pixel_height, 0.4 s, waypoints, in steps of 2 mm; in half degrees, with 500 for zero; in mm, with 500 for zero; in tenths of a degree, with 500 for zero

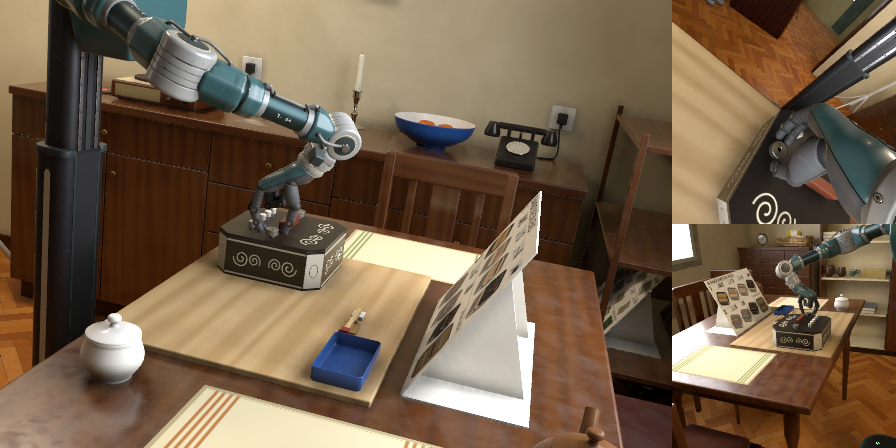R -66 441 1432, 0 100 -1, -98 0 20, 30, tips 14 23 124, 24 69 126, 6 68 125, -10 40 60, -22 40 54. Base. Camera 1321, 4 28 96, 99 -13 0

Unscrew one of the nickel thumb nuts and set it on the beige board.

R272224442500608499501t501501500i500500500m501501500r500500504l501500505 B500500500
